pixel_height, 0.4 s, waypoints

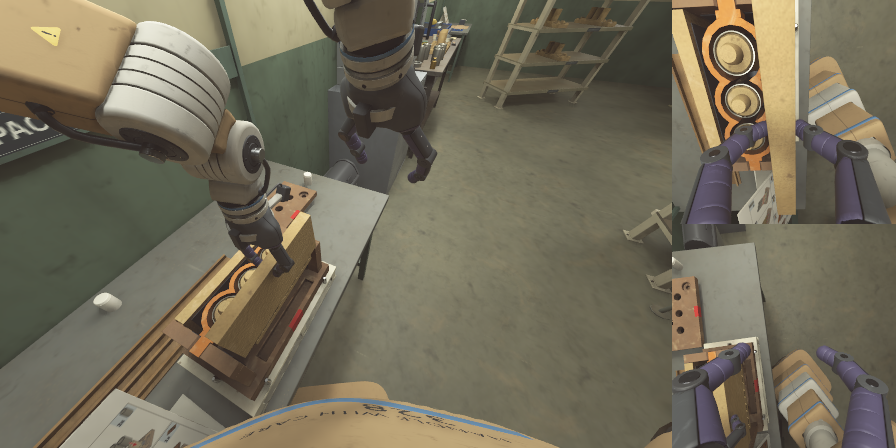R 76 187 291, 25 90 35, 81 -1 -58, 69, tips 0 -43 146, 0 42 147. L -124 361 223, -1 100 0, 90 1 -44, 21, tips 0 16 146, 0 -21 147. Base. Camera 688, 0 74 68, 100 0 0

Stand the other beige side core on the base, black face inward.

R386164501500500500501t500500500i500500500 L267270323500500500485t500473485i500542475
